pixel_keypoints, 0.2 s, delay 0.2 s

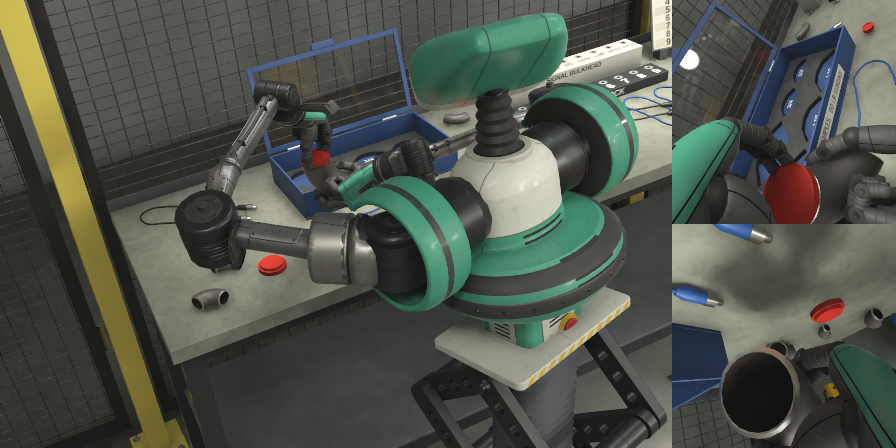R -12 -97 1681, -68 -35 64, -43 90 3, 47, tips 19 21 124, 26 81 125, 6 83 126, -10 44 55, -22 42 50. L -41 -138 1635, 7 79 61, -37 59 -72, 52, tips 14 -15 124, 24 -81 125, 7 -83 125, -10 -43 56, -22 -42 50. Base. Camera 977, -11 -83 -55

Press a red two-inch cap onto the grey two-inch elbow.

R534455498498410498487443498t500533489i496478497m499478494r500499500l500500500 L474331505475418508486396501t505467491i498518497m500517496r500500500l501501500
